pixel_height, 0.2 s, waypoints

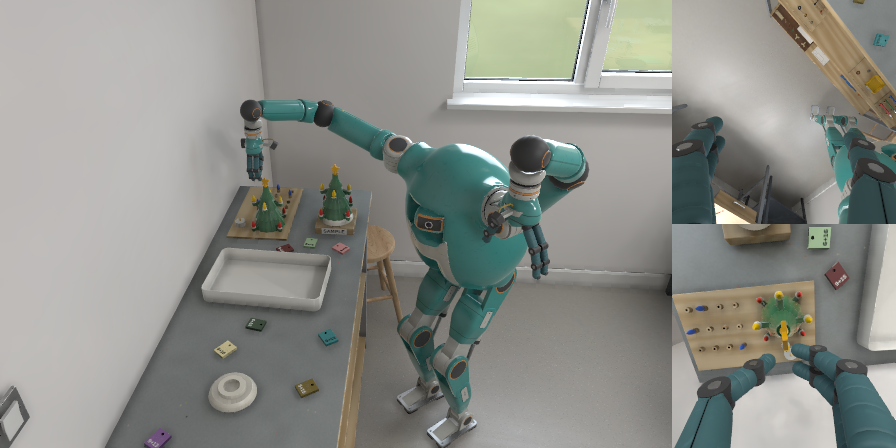R -299 968 1810, 0 100 -3, -16 -3 -99, 17, tips 0 -18 146, 12 16 147, -12 17 147. L 358 746 1014, 0 100 0, -55 0 84, 126, tips 0 75 145, 12 -74 147, -12 -74 147. Base. Camera 1180, -1 55 84, 100 3 0

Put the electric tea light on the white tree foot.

R250183177501513500532t500483500i500518500m500517500 L512252434500500500500 B500500500
